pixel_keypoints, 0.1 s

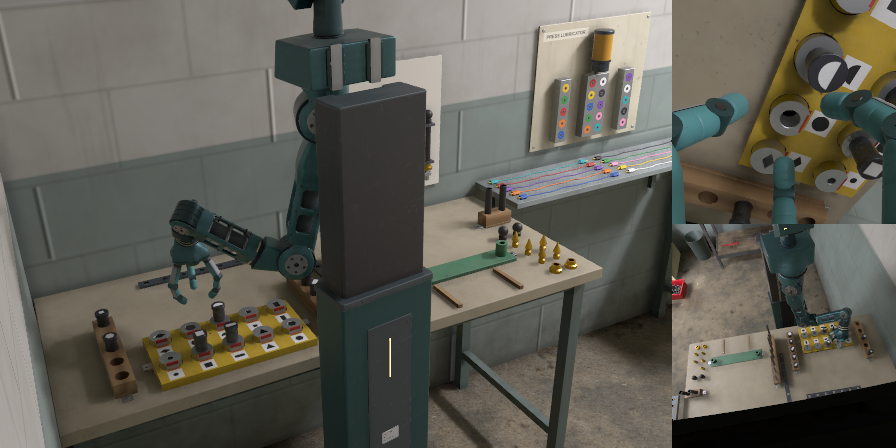R -345 167 1755, 5 90 43, 33 39 -86, 61, tips 0 -39 152, 34 20 152, -34 19 152. Base. Camera 990, -3 -91 -42

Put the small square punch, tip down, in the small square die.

R327537500331590499339612501t500500500i501500500m501500500
